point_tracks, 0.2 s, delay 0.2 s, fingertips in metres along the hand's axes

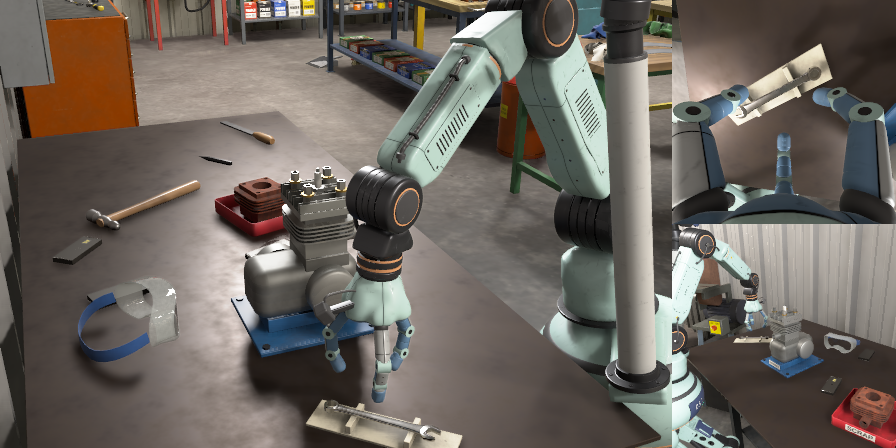R 48 202 1052, -5 93 37, -15 -37 92, 77, tips 0 -52 147, 39 23 147, -36 21 147. Base. Camera 711, 0 -91 -41
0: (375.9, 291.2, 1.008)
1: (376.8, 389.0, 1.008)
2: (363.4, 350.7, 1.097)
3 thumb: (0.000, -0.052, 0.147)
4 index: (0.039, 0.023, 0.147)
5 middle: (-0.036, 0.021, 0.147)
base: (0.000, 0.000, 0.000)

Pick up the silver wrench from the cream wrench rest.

0: (370.2, 293.8, 1.011)
1: (373.2, 383.2, 1.029)
2: (354.3, 359.1, 1.082)
3 thumb: (0.000, -0.036, 0.147)
4 index: (0.021, 0.012, 0.147)
5 middle: (-0.020, 0.011, 0.147)
base: (0.000, 0.000, -0.001)
